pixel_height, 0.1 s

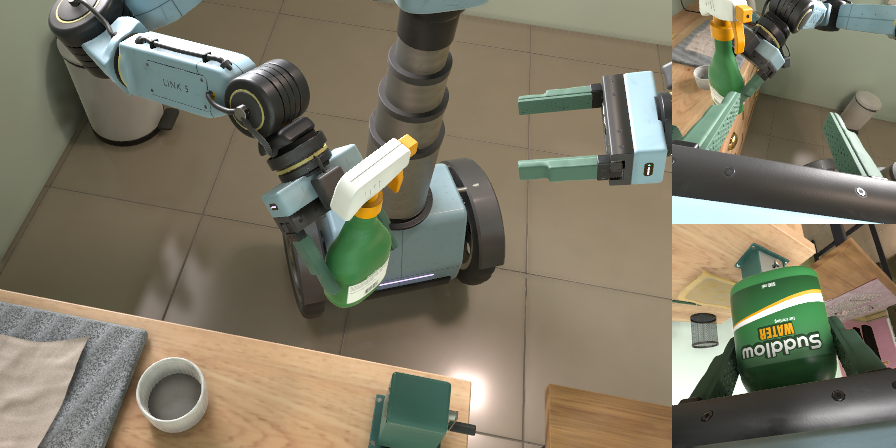R 52 613 361, 50 64 -58, 75 0 66, 80. L 225 484 442, -93 34 15, 17 1 99, 83. Camera 807, 3 83 56, 100 -4 0

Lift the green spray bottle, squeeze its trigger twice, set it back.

R335273196500519500494 L529134324500500500500
